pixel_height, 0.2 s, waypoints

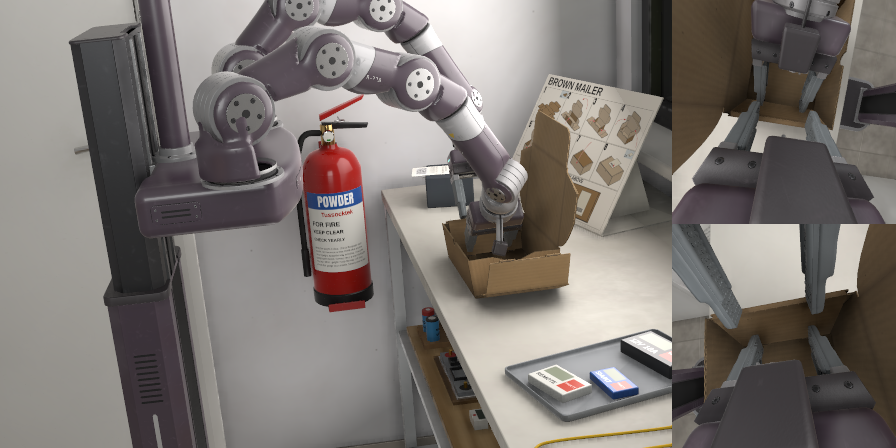R 239 637 1818, -6 73 68, 99 -1 10, 66. L 233 581 1849, 6 86 -51, -99 0 -10, 67. Base. Camera 676, -3 30 95, 100 10 0

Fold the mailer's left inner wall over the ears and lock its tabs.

R487239038500500500500 L481212087500500499501 B500500500
